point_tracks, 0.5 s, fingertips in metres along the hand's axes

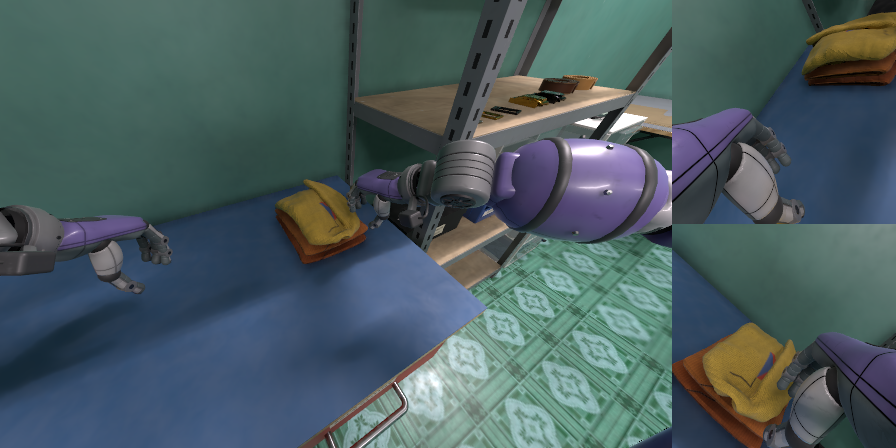R 60 -20 482, -14 55 82, -62 -69 36, 40, tips 15 19 124, 21 74 126, 4 74 125, -12 75 122. L -304 77 365, -1 75 67, -9 66 -74, 40, tips 15 -20 124, 21 -74 126, 4 -74 126, -13 -74 122. Base. Head -14 41. Camera 1191, 0 -75 -66
0: (379.6, 172.6, 0.384)
1: (372.3, 223.6, 0.471)
2: (353.5, 204.6, 0.493)
3 thumb: (0.015, 0.019, 0.124)
4 index: (0.021, 0.074, 0.126)
5 middle: (0.004, 0.074, 0.125)
6 ring: (-0.012, 0.075, 0.122)
10: (96.8, 213.1, 0.285)
11: (134.6, 286.2, 0.342)
12: (160.8, 256.1, 0.387)
13 thumb: (0.015, -0.020, 0.124)
14 index: (0.021, -0.074, 0.126)
15 middle: (0.004, -0.074, 0.126)
16 ring: (-0.013, -0.074, 0.122)
base: (0.000, 0.000, 0.000)
head: (-0.250, 0.720)

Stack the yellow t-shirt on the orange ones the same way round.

0: (374.7, 168.5, 0.392)
1: (370.4, 220.4, 0.477)
2: (350.5, 203.0, 0.500)
4 index: (0.021, 0.075, 0.126)
6 ring: (-0.012, 0.076, 0.122)
10: (170.4, 199.5, 0.311)
11: (194.6, 267.9, 0.372)
12: (211.1, 241.0, 0.415)
14 index: (0.021, -0.074, 0.125)
16 ring: (-0.013, -0.075, 0.122)
head: (-0.252, 0.720)
